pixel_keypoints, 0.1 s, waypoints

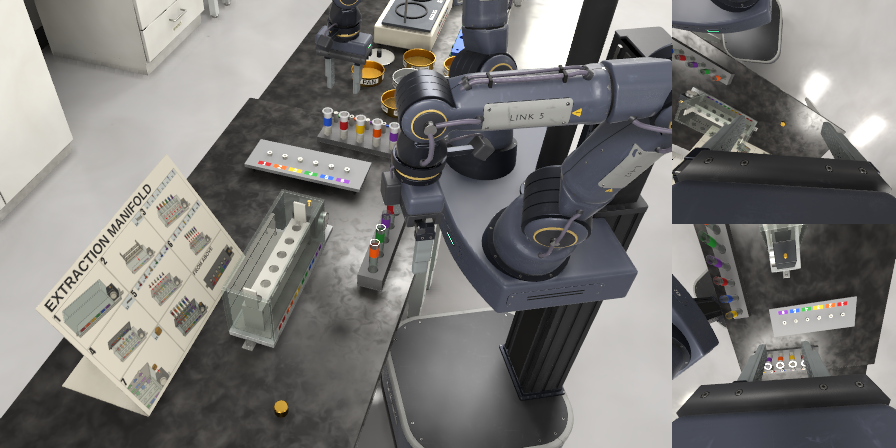R 17 -307 1428, 0 70 71, -93 -26 26, 49. L 107 15 941, 0 70 71, 15 70 -70, 110. Base. Camera 1115, 0 -70 -71

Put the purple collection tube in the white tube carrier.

R508218498522296498492287498 L581423498584567498564470498 B511597438
